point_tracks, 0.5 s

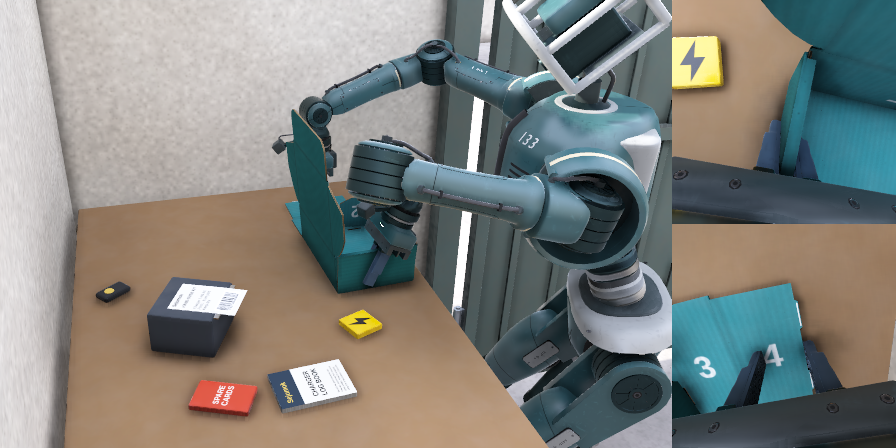R -45 -58 1702, 0 91 41, -32 -39 86, 45. L 61 100 1382, -41 86 30, -33 -44 83, 10. Base. Camera 756, 1 -89 -47
0: (315.0, 149.2, 1.653)
1: (320.0, 203.3, 1.674)
2: (311.6, 193.3, 1.730)
10: (394.8, 220.9, 1.346)
11: (364.4, 271.6, 1.394)
12: (370.0, 279.5, 1.369)
base: (0.000, 0.000, 0.000)

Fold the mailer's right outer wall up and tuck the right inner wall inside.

0: (315.6, 145.6, 1.644)
1: (320.5, 199.9, 1.666)
2: (312.1, 190.1, 1.721)
10: (394.3, 221.9, 1.349)
11: (363.9, 272.4, 1.397)
12: (369.3, 280.0, 1.373)
